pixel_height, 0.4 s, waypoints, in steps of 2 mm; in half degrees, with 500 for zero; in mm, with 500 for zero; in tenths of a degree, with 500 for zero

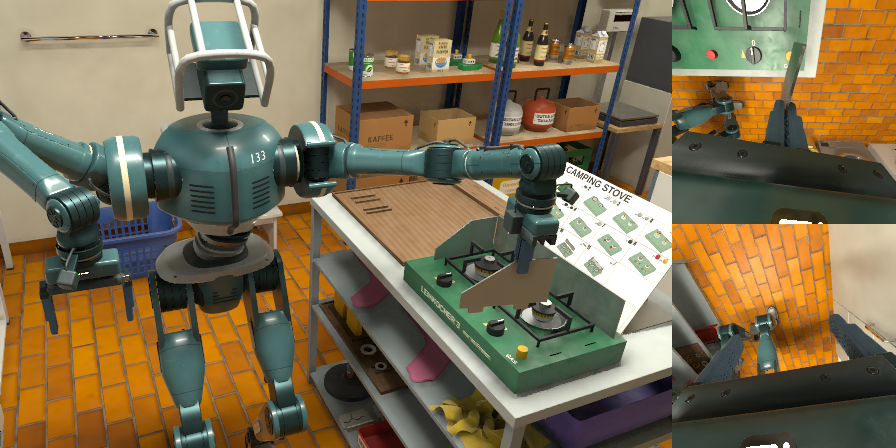R -392 626 840, 0 100 0, -93 0 -37, 110. L 374 563 968, 1 100 0, 19 0 -98, 2. Base. Camera 1662, 2 45 89, 100 -4 0

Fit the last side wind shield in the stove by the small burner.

R091318518500500500500 L520264550500500500498 B571522553
